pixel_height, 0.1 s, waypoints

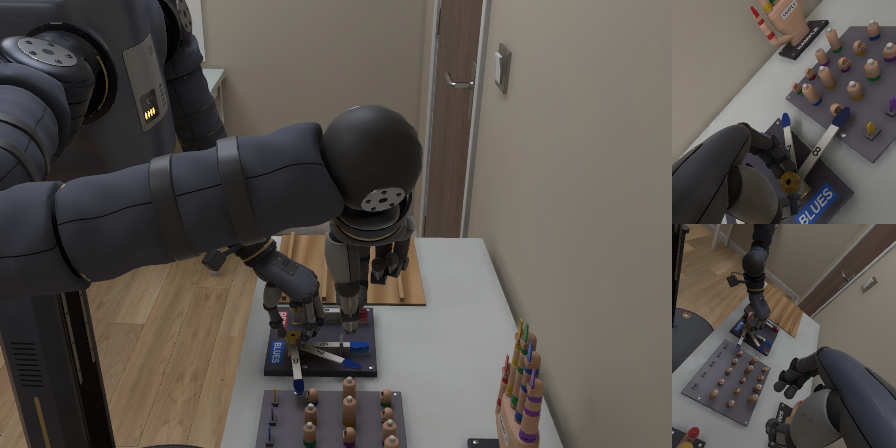R 16 366 549, 0 100 0, 6 0 100, 30, tips 15 25 124, 24 69 126, 6 70 126, -10 40 66, -22 39 59. L -67 651 900, 0 100 0, -96 0 27, 22, tips 14 -27 124, 24 -65 125, 6 -64 125, -9 -40 60, -21 -39 54. Camera 699, 0 45 89, 100 0 0

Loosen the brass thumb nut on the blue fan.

R351305333500499500500t500501500i500500500m500500500r500500500l500500500 L292332047500532500504t500501500i500497500m500499500r500500499l500500500
